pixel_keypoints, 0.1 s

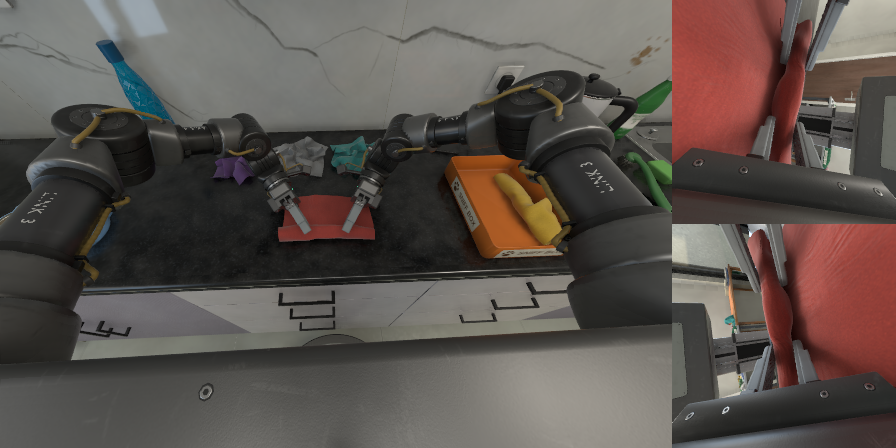R 28 9 584, -46 89 -2, -2 1 100, 26. L -77 11 582, 54 84 1, 3 -1 -100, 26. Base. Head -3 56. Camera 519, 0 -56 -83

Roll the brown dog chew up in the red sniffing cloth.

R530444511510503508509505495 L446447512469503508471505494 B500500500
